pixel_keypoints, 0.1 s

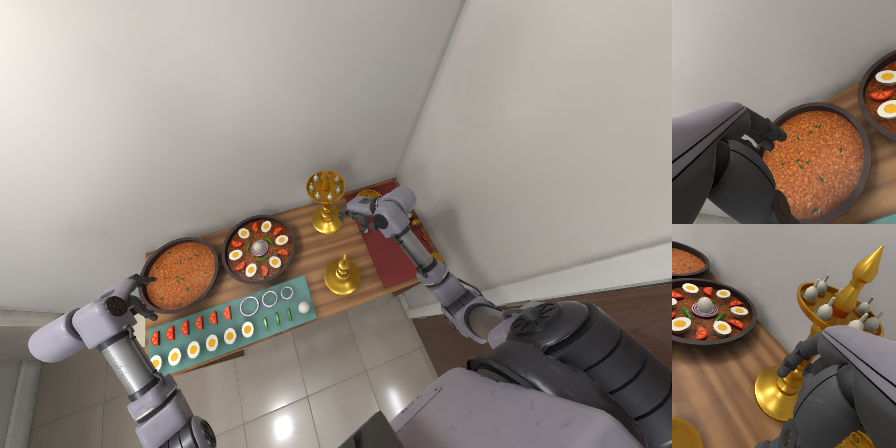R 55 0 788, -16 58 80, -74 -61 30, 45, tips 15 5 124, 24 87 126, 5 44 74, -11 40 66, -27 38 59. L -538 215 652, 7 46 89, 47 77 -43, 96, tips 15 12 123, 26 -105 124, 5 -106 125, -16 -106 122, -40 -102 103. Base. Camera 1744, 0 -43 -90

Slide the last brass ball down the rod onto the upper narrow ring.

R524464505522505507510490503t500500500i500500500m500500500r500501500l500500500 L277597500t500500500 B500500500
